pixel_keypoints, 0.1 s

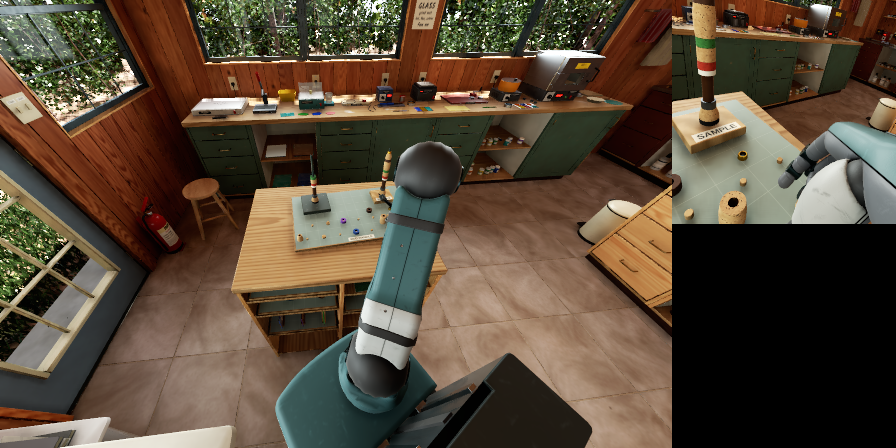R 238 -31 935, -30 33 90, 80 -43 42, 26, tips 15 18 124, 15 76 125, 7 43 74. Base. Camera 723, 0 -70 -71

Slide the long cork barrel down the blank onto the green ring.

R571470509550492505558483510t499499500i500500500m500500500 B500500500
